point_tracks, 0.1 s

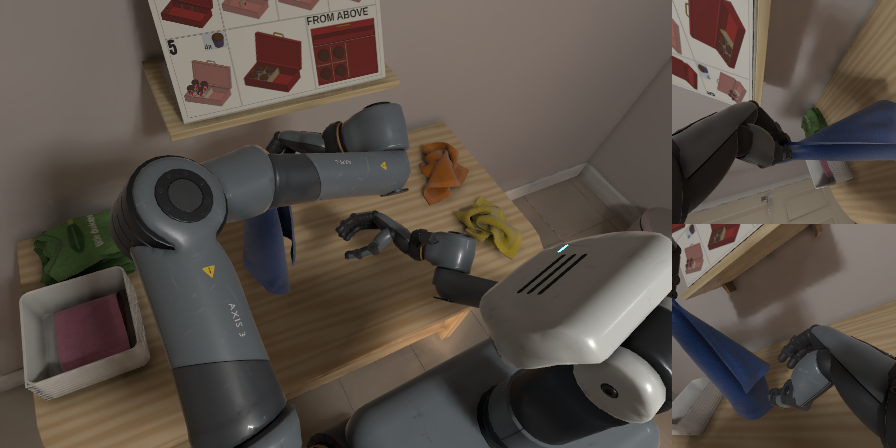R 25 38 946, -91 38 14, -25 -79 56, 43, tips 17 17 124, 26 76 125, 6 77 125, -15 77 121. L -108 -66 779, -62 74 27, 62 67 -41, 0, tips 16 -44 123, 24 -54 126, 6 -51 125, -13 -47 121. Base. Camera 1757, 10 -58 -81
0: (399.8, 219.0, 0.929)
1: (350.8, 253.2, 0.928)
2: (342.9, 228.8, 0.964)
3: (0.017, 0.017, 0.124)
4: (0.026, 0.076, 0.125)
5: (0.006, 0.077, 0.125)
6: (-0.015, 0.077, 0.121)
10: (314.8, 130.1, 0.746)
11: (276.4, 188.5, 0.775)
12: (269.9, 181.2, 0.783)
13: (0.016, -0.044, 0.123)
14: (0.024, -0.054, 0.126)
15: (0.006, -0.051, 0.125)
16: (-0.013, -0.047, 0.121)
base: (0.000, 0.000, 0.000)

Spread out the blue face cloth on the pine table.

0: (400.2, 224.9, 0.922)
1: (348.5, 255.7, 0.926)
2: (343.2, 230.8, 0.962)
5: (0.006, 0.076, 0.125)
10: (314.0, 125.4, 0.752)
11: (279.2, 186.2, 0.778)
12: (271.7, 179.4, 0.785)
13: (0.022, -0.080, 0.103)
14: (0.022, -0.028, 0.114)
15: (0.006, -0.040, 0.119)
